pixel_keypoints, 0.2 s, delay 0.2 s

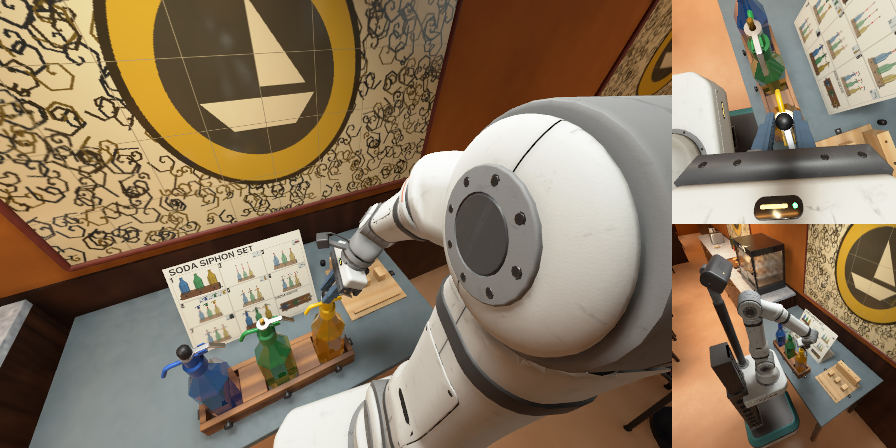R -22 162 587, -49 71 50, -18 -65 74, 23. Base. Camera 1578, 0 -76 -65

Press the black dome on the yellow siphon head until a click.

R516550495491614488488585504 B500500500
